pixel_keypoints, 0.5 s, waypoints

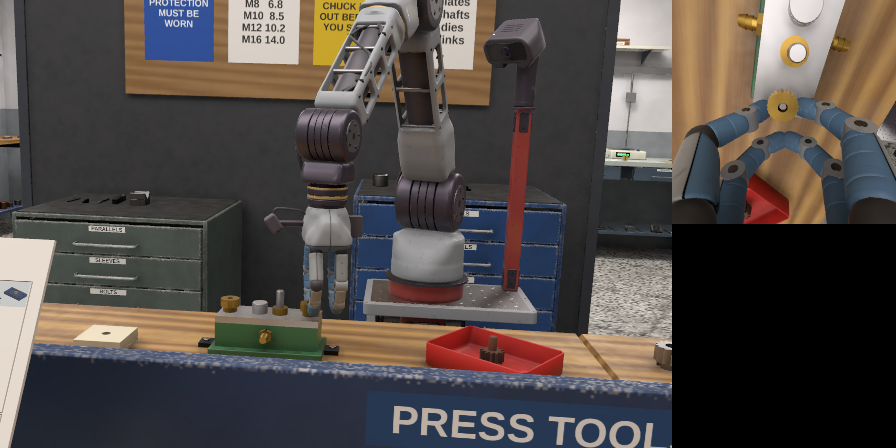R -18 120 1024, -3 98 17, -15 -17 97, 19, tips 18 -18 145, 18 17 146, -18 4 145, -18 -4 145. Camera 363, 3 -99 -17

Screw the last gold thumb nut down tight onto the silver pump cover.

R490500495485622502487616488t501534480i499451464m500456460r500544460
